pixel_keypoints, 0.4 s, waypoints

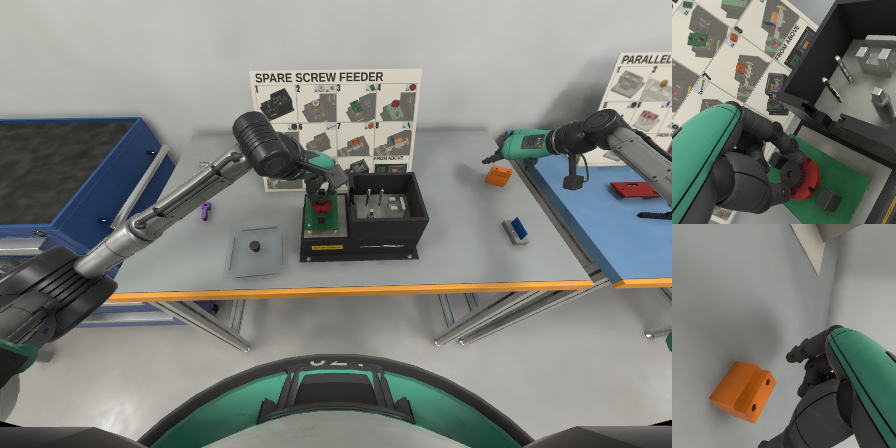R 477 -168 678, 32 11 94, -91 -25 33, 63, tips 15 -7 124, 15 100 126, 6 43 74, -10 40 66, -21 39 59. L -32 -58 520, 0 58 81, -48 71 -51, 1, tips 2 -35 125, 29 -58 126, 6 -44 73, -10 -42 64, -21 -40 58. Base. Head 0 52. Camera 1414, 0 -60 -80

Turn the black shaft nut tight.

R686383500t500500500i500499500m500500500r500500500l500500500 L481390501479466494488451508t509510500i490490500m500500500r500500499l500500500 B500500500
